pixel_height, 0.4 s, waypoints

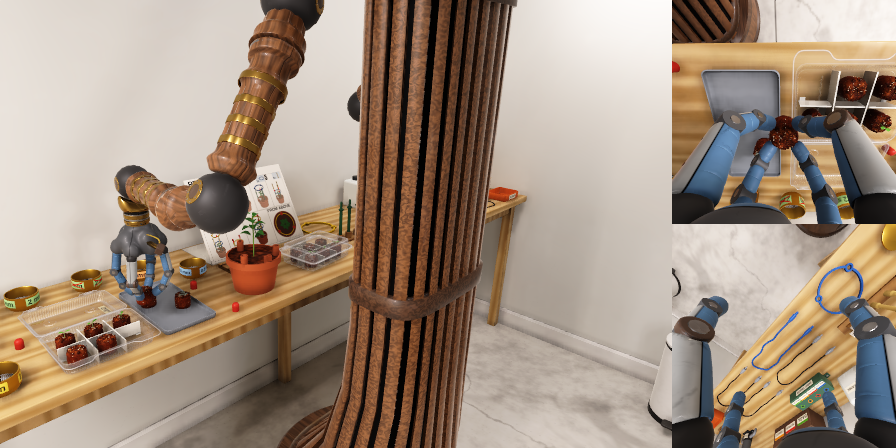R 461 445 1986, 0 100 1, -68 -1 73, 195, tips 0 -110 179, 109 0 179, 0 109 179, -109 0 179. L -476 596 1171, -1 100 1, 2 1 -100, 38, tips 0 29 178, 30 0 178, 0 -29 179, -30 0 179. Base. Camera 702, 1 33 94, 100 -3 0

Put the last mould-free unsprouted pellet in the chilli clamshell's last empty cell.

R447169257m500500500 L131304101500500500485t500496498i494499497m500505498r505500498 B500500500
